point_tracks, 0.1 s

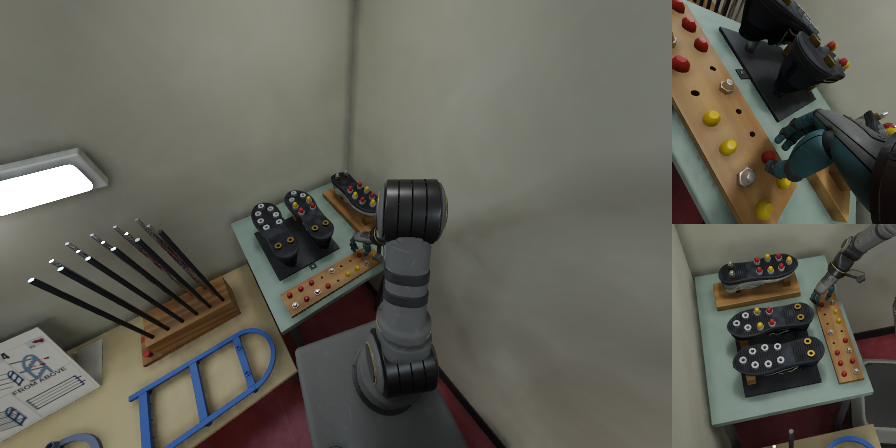R 86 97 800, 0 67 75, -77 -47 42, 25, tips 13 21 105, 20 58 105, 5 58 105. Base. Camera 1490, 0 -66 -75
0: (362.0, 228.5, 0.710)
1: (364.2, 253.6, 0.790)
2: (354.0, 247.0, 0.809)
3: (0.013, 0.021, 0.105)
4: (0.020, 0.058, 0.105)
5: (0.005, 0.058, 0.105)
base: (0.000, 0.000, 0.000)

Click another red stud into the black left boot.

0: (361.8, 231.8, 0.724)
1: (363.5, 255.8, 0.804)
2: (354.3, 249.9, 0.822)
3: (0.013, 0.025, 0.105)
4: (0.020, 0.055, 0.105)
5: (0.005, 0.056, 0.105)
